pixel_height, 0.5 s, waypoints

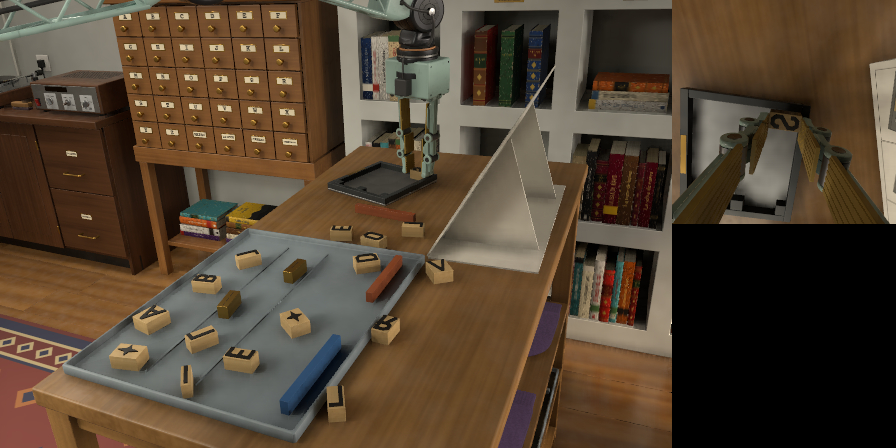R 160 487 1409, 0 100 0, 72 0 -69, 41. Camera 533, -2 41 91, 100 6 0

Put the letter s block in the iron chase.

R418164043500500499496
